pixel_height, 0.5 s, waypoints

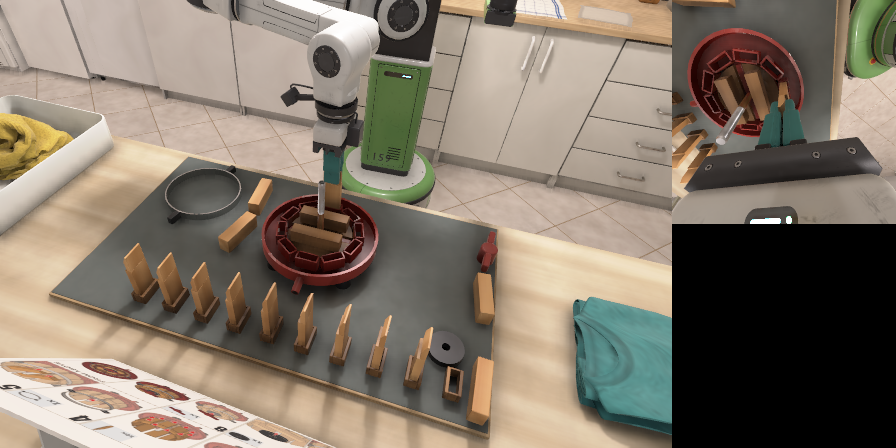R 18 471 628, 1 100 0, 29 -1 96, 7. Base. Camera 614, 3 69 72, 100 -5 0

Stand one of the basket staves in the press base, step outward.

R332175139500500500517 B500500500
